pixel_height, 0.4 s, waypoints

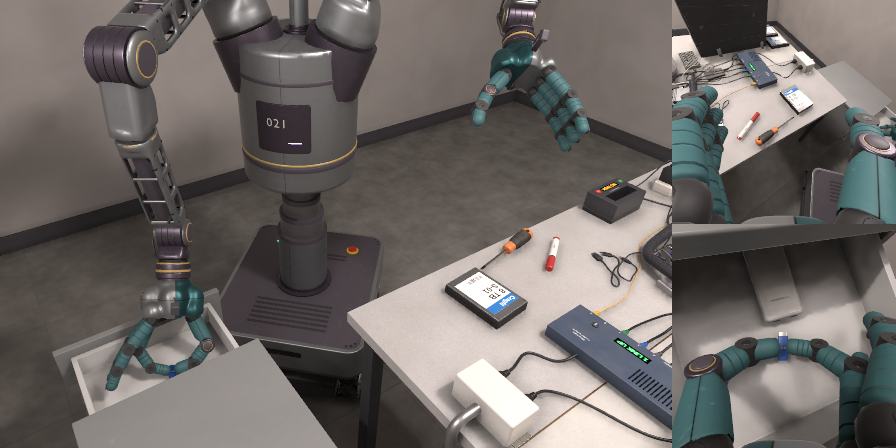R -390 1041 842, 0 80 -59, -94 -19 -27, 8, tips 0 -21 208, 37 133 228, 0 15 211, -37 135 227. L 452 505 1138, -8 48 -87, -99 -17 0, 202, tips 0 120 232, 37 -117 234, 0 -117 234, -37 -117 234. Camera 1052, 1 57 82, 100 -1 0

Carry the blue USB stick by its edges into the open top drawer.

R171373011500500500503t500498500i500501500m500501500r500501500 L525124548i500500500m500500500r500500500
